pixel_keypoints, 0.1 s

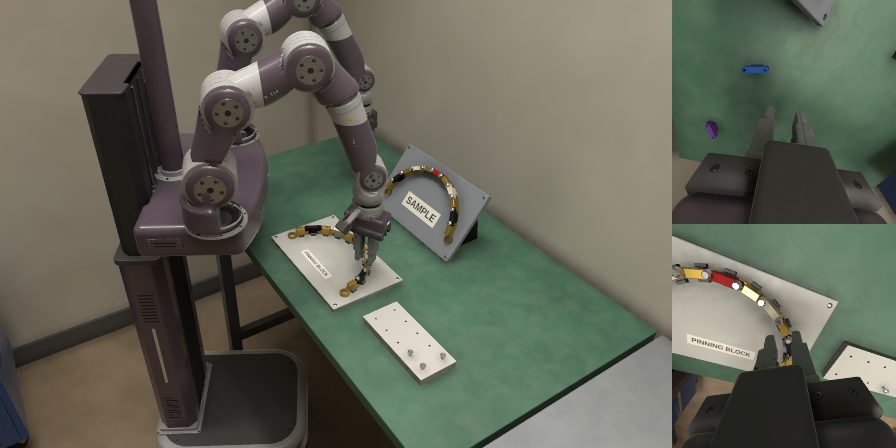R 68 72 1325, -1 81 59, 88 29 -37, 22. L 64 -206 1650, -1 81 59, -77 37 -52, 26. Base. Camera 1753, 1 -81 -59

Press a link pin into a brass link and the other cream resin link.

R542507460530567461546576461 B500500500
